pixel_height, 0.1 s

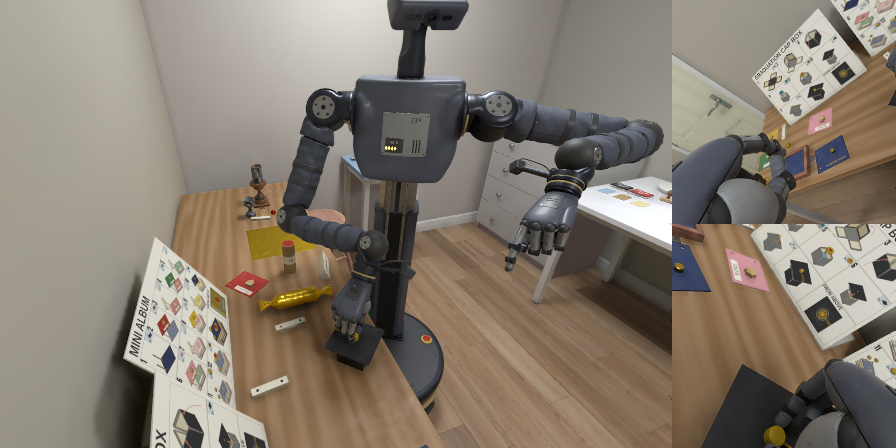R 46 631 569, 0 100 0, -54 0 -84, 7, tips 15 31 125, 15 63 126, 6 44 74, -10 40 66, -21 39 59. L 377 378 521, 0 97 -24, 77 16 62, 0, tips 33 -78 95, 29 -110 121, 5 -40 64, -9 -38 59, -21 -38 54. Base. Camera 711, 0 49 87, 100 0 0

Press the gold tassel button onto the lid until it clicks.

R354333081500500500499t500501500i500499500m500500501r500499499l500500500 L530260333i500499500m500500500r500500500l499500500 B500500500
